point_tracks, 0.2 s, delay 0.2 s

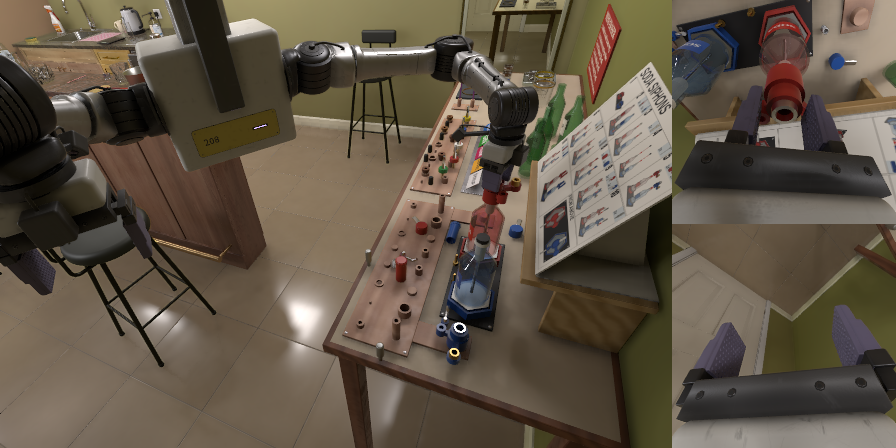R -272 38 410, 10 76 64, 90 -35 27, 94. L 371 -103 840, 10 76 64, 70 -51 50, 44. Base. Camera 751, -10 -76 -65
0: (24.2, 165.5, 0.333)
1: (37.2, 276.8, 0.395)
2: (146.1, 238.5, 0.426)
10: (506.0, 130.4, 0.762)
11: (502.0, 172.2, 0.855)
12: (488.7, 184.7, 0.824)
base: (0.000, 0.000, 0.000)

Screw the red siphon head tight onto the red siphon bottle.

0: (24.2, 165.9, 0.333)
1: (37.2, 277.0, 0.395)
2: (146.0, 238.7, 0.426)
10: (505.9, 130.4, 0.762)
11: (489.6, 171.0, 0.864)
12: (501.7, 186.0, 0.815)
